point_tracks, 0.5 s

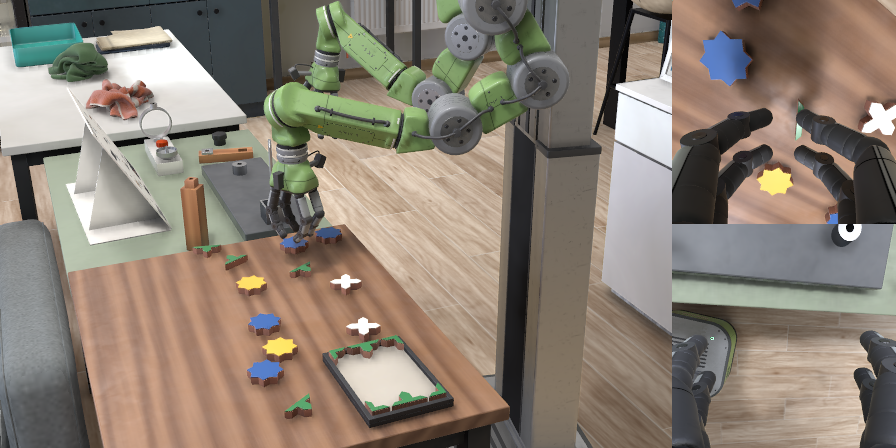R -49 -251 2318, -17 88 45, -41 -48 77, 126, tips 18 -74 147, 18 74 147, -18 74 147, -18 -74 147. L -77 13 1859, 3 91 41, 76 24 -60, 19, tips 18 18 146, 18 -18 146, -18 -18 146, -18 18 147. Base. Camera 852, -3 -91 -41
0: (322.9, 73.7, 2.264)
1: (326.9, 132.4, 2.262)
2: (303.2, 108.7, 2.375)
3: (0.018, -0.074, 0.147)
4: (0.018, 0.074, 0.147)
5: (-0.018, 0.074, 0.147)
6: (-0.018, -0.074, 0.147)
10: (292.3, 172.5, 1.810)
11: (302.9, 232.2, 1.847)
12: (288.1, 227.3, 1.871)
13: (0.018, 0.018, 0.146)
14: (0.018, -0.018, 0.146)
15: (-0.018, -0.018, 0.146)
16: (-0.018, 0.018, 0.147)
base: (0.000, 0.000, 0.000)

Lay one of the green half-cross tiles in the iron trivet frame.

0: (323.2, 76.1, 2.267)
1: (327.1, 134.6, 2.264)
2: (303.4, 110.8, 2.377)
10: (292.6, 175.1, 1.813)
11: (303.2, 234.8, 1.849)
12: (288.2, 229.8, 1.874)
14: (0.018, -0.017, 0.147)
15: (-0.018, -0.017, 0.147)
16: (-0.018, 0.017, 0.147)
